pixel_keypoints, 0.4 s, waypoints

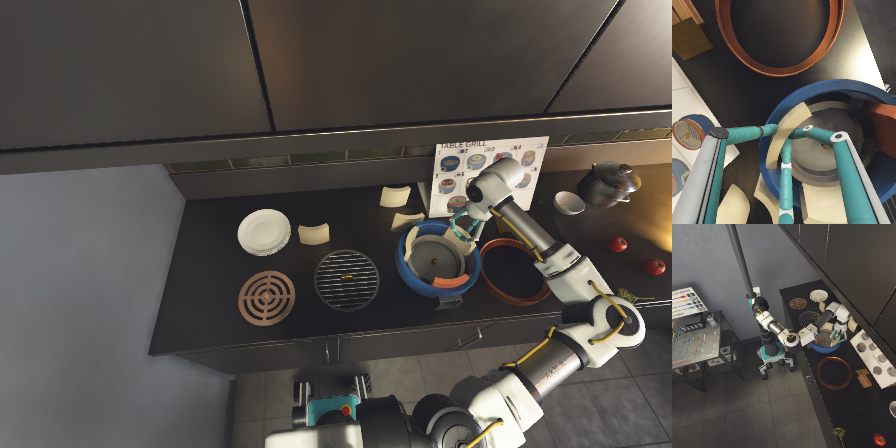R 427 39 961, 3 55 83, -81 51 -31, 8, tips 0 -15 198, 3 7 196, -4 7 196. Base. Head -6 56. Camera 1852, -1 -55 -83

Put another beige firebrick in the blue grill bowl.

R638485501629509505618522497t500529487i472479483m527480484 B500500500 E500500
